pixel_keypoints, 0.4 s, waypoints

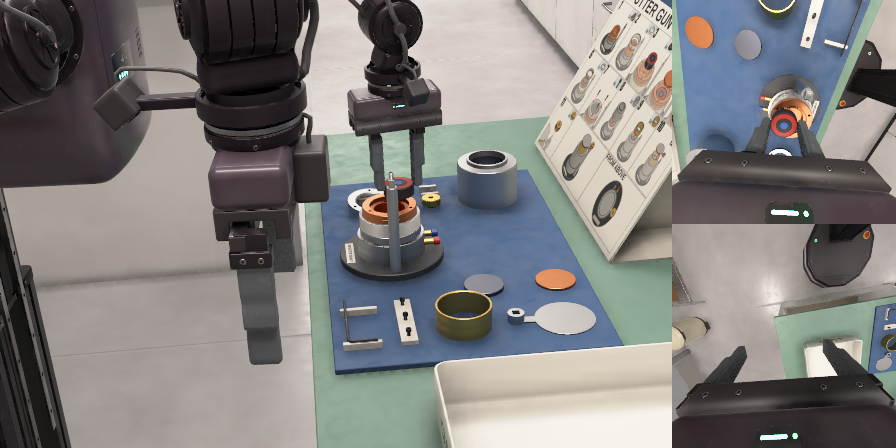R -43 50 713, 7 89 45, 4 -45 89, 110. L 81 -61 1341, 7 89 45, -98 15 -14, 38. Base. Camera 672, -7 -89 -44

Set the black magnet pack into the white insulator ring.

R421368500430686500446542500 L547307506534440506569432504 B500499500
